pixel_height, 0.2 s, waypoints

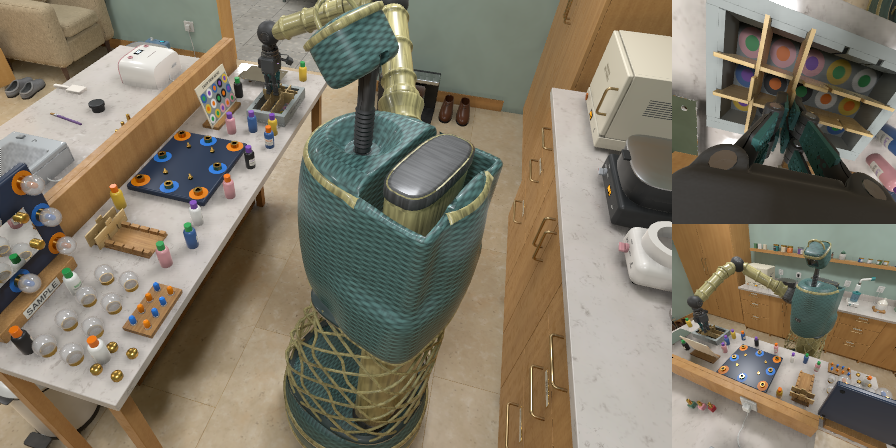R -233 945 1727, 0 100 1, -28 0 -96, 3. Base. Camera 1015, 2 70 71, 100 -2 0

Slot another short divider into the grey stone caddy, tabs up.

R272091060500500500497 B500500500
